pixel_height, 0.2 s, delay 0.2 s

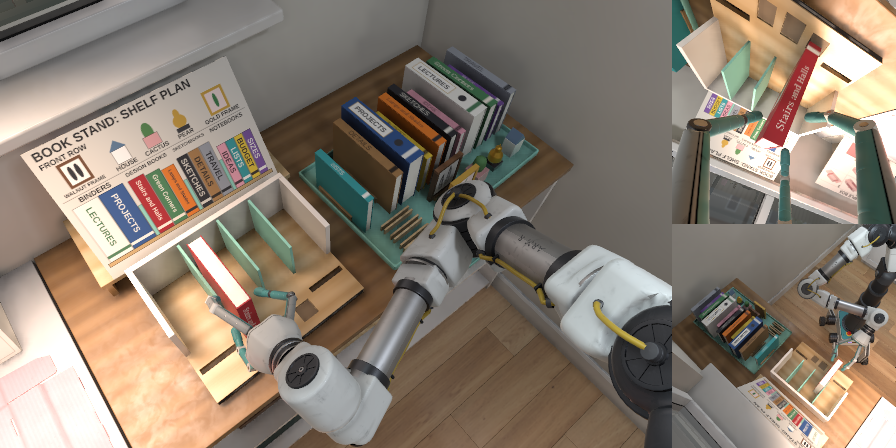R -169 792 316, -51 62 60, -77 -2 -64, 69, tips 0 -44 199, 35 22 197, -32 21 197. Base. Camera 1007, 0 85 52, 100 0 0

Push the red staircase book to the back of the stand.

R236307214500500500503t500501501i502500502m495501503 B500500500
